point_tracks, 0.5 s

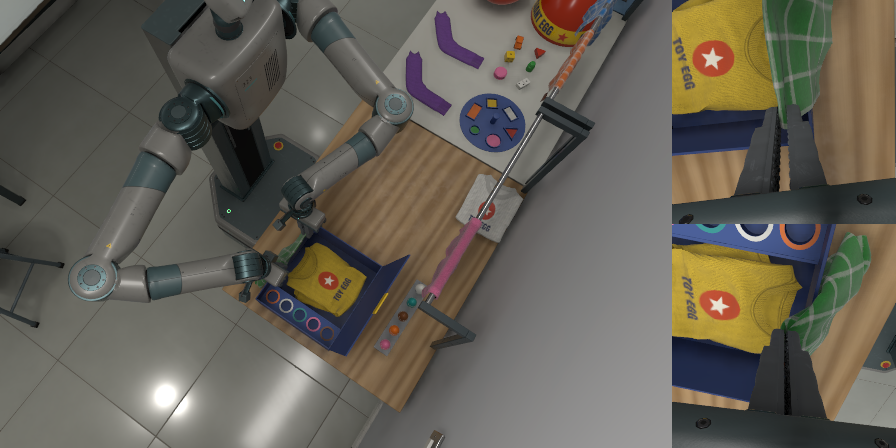R -164 131 1429, 23 10 97, -83 -50 25, 2. L -89 25 1463, 3 41 91, -83 -50 25, 8. Base. Camera 1586, 1 -30 -95
0: (265.9, 266.4, 1.313)
1: (283.6, 268.5, 1.427)
2: (277.8, 264.8, 1.432)
10: (302.4, 214.5, 1.354)
11: (302.5, 228.7, 1.467)
12: (309.9, 233.3, 1.460)
base: (0.000, 0.000, 0.000)

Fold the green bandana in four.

0: (279.8, 276.8, 1.343)
1: (297.5, 279.5, 1.455)
2: (292.3, 276.1, 1.461)
10: (315.3, 225.9, 1.384)
11: (316.6, 240.6, 1.495)
12: (322.9, 244.4, 1.488)
